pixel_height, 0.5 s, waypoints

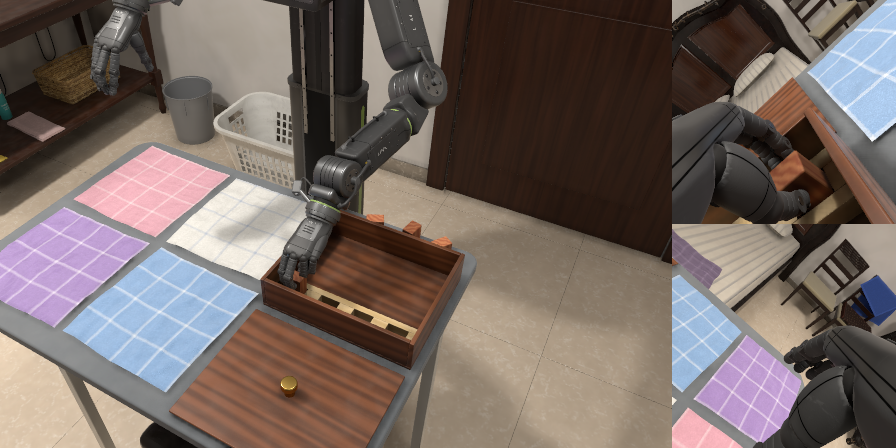R -376 515 989, 0 100 0, -49 0 -87, 81, tips 13 -10 103, 18 89 104, 3 90 105, -11 90 102, -24 88 86. L -76 790 747, -12 97 -21, 48 25 84, 21, tips 13 -22 104, 20 -56 105, 5 -55 105, -9 -36 47, -18 -35 43. Base. Camera 848, 0 66 75, 100 0 0

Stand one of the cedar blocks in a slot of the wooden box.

R129077333 L294277058500500500507t500502500i500498500m500494501r500501500l500501501 B500500500
